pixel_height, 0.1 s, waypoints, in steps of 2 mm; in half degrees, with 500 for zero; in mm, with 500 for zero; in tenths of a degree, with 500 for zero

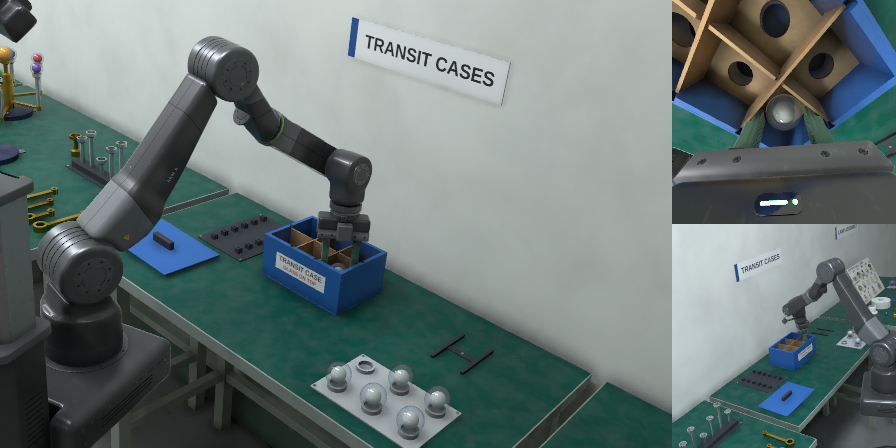R 98 839 1500, 0 99 -11, 100 0 6, 52. Base. Camera 1729, 5 44 90, 99 -11 0

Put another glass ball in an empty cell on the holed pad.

R339251465500500500500 B500500500
